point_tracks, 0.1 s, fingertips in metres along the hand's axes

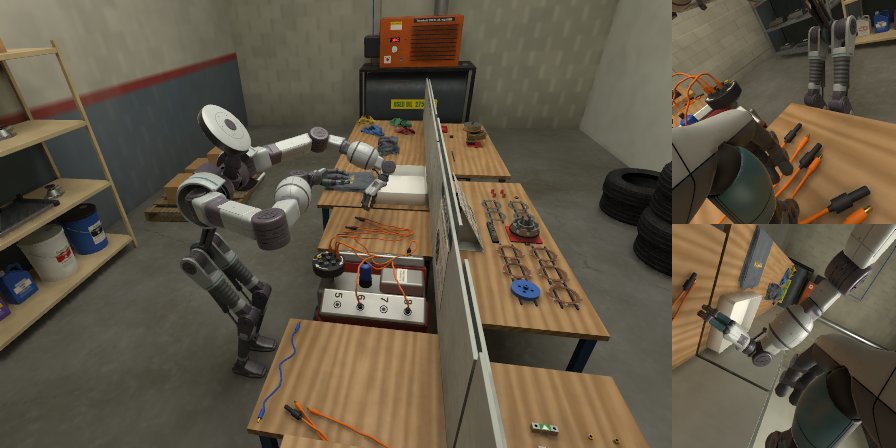R 43 -216 1717, 99 6 11, -7 -51 86, 44, tips 21 26 153, 34 90 154, 9 90 154. L 199 -107 2130, -7 84 55, 65 -38 66, 30, tips 22 -35 152, 33 -86 154, 9 -85 153. Base. Camera 1148, -4 -85 -52
0: (319.1, 176.2, 1.704)
1: (344.6, 180.8, 1.690)
2: (343.4, 175.3, 1.745)
3 thumb: (0.021, 0.026, 0.153)
4 index: (0.034, 0.090, 0.154)
5 middle: (0.009, 0.090, 0.154)
10: (370.9, 187.2, 2.065)
11: (370.9, 203.7, 2.147)
12: (366.0, 206.5, 2.114)
13 thumb: (0.022, -0.035, 0.152)
14 index: (0.033, -0.086, 0.154)
15 middle: (0.009, -0.085, 0.153)
base: (0.000, 0.000, 0.000)

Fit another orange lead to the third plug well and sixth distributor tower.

3 thumb: (0.021, 0.025, 0.153)
10: (370.8, 192.6, 2.083)
11: (370.1, 209.2, 2.160)
12: (366.7, 211.3, 2.137)
13 thumb: (0.023, -0.050, 0.148)
14 index: (0.032, -0.078, 0.152)
15 middle: (0.009, -0.077, 0.151)
